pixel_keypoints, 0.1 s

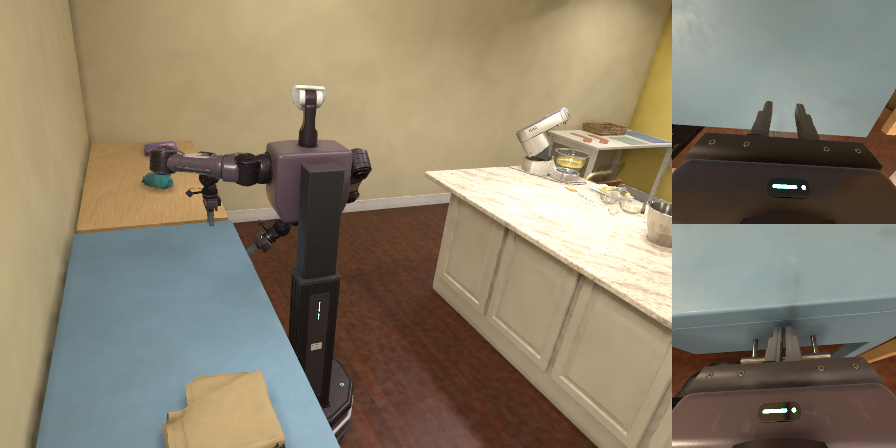R -424 142 2206, -80 60 -7, -38 -42 82, 4. L -559 -11 2081, -8 90 42, -38 -42 82, 32. Base. Camera 1846, 8 -90 -42

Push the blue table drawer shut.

R429521499410546496407541501 L374458500 B500500500
